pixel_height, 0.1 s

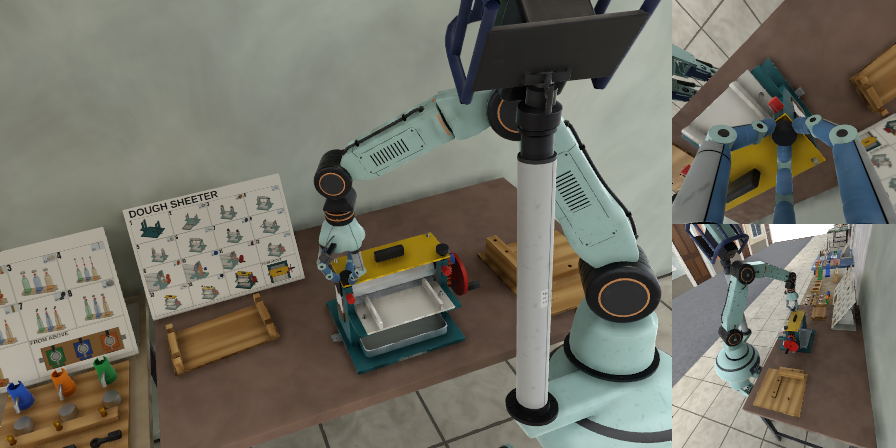R -51 753 893, 0 100 1, -63 -1 77, 23, tips 0 -19 146, 17 9 145, -17 10 146. Base. Camera 978, -5 57 82, 100 10 0

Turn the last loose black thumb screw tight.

R345273226499551501485t500516492i479489488m522486487 B500500500
